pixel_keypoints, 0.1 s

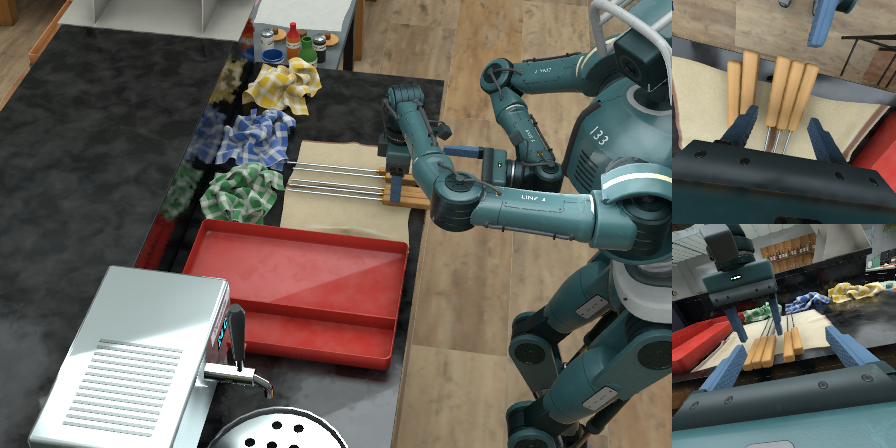R 232 -117 2082, -99 -11 10, 15 -66 73, 110. L 127 -82 2060, -3 74 67, -16 66 -74, 70. Base. Camera 1359, 1 -74 -67

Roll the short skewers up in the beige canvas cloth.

R667425500 L564364500558455500562414500 B500500500
